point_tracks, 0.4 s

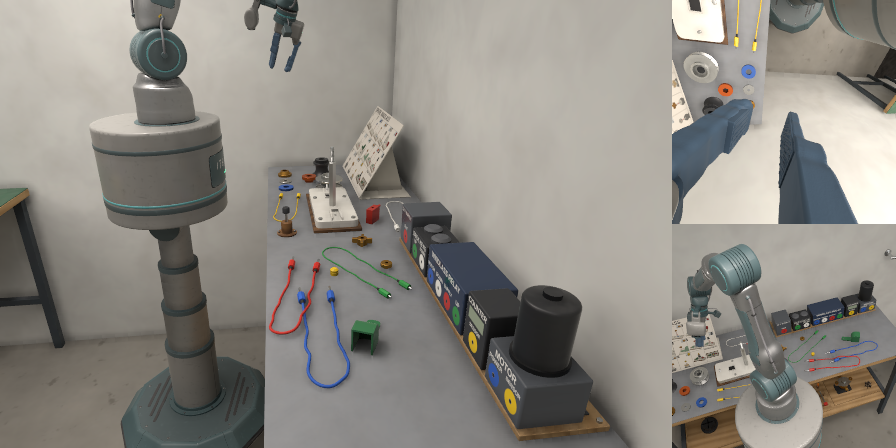R -198 -514 1491, -30 75 59, -95 -29 -12, 34. Base. Camera 586, 0 -92 -40
0: (282.4, 25.8, 1.421)
1: (281.7, 66.0, 1.495)
2: (265.4, 60.4, 1.488)
base: (0.000, 0.000, 0.000)

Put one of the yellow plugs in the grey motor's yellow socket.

0: (282.5, 32.0, 1.428)
1: (281.9, 71.7, 1.501)
2: (265.6, 66.1, 1.495)
